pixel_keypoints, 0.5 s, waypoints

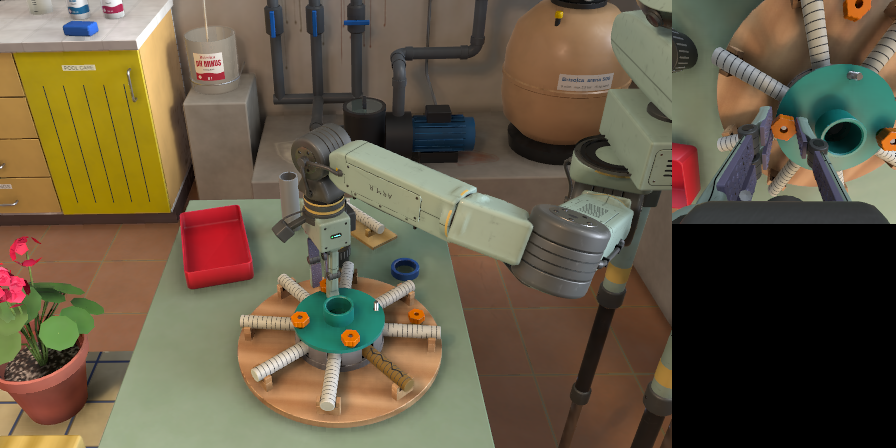R -14 97 1076, 3 83 56, 41 50 -76, 26. Base. Camera 775, -2 -83 -56

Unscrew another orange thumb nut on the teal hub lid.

R488497500478585484503584517
